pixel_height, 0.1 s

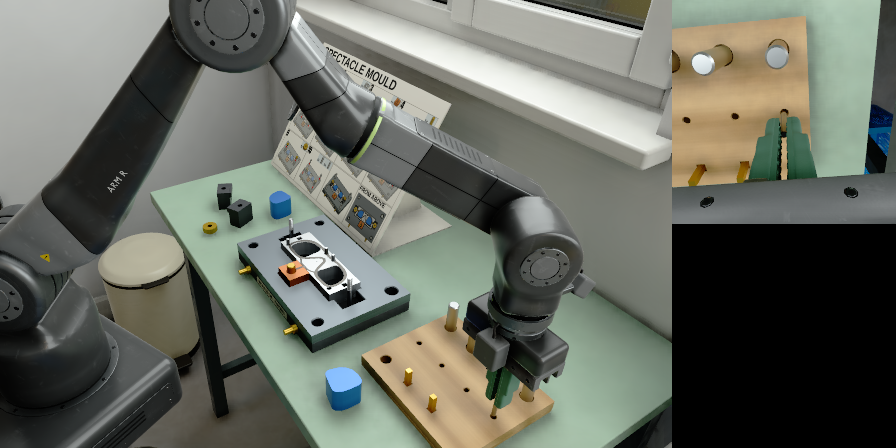R 201 555 454, 0 100 0, 52 0 -85, 5. Camera 611, 0 56 83, 100 0 0

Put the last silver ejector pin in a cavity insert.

R492370084500500500495
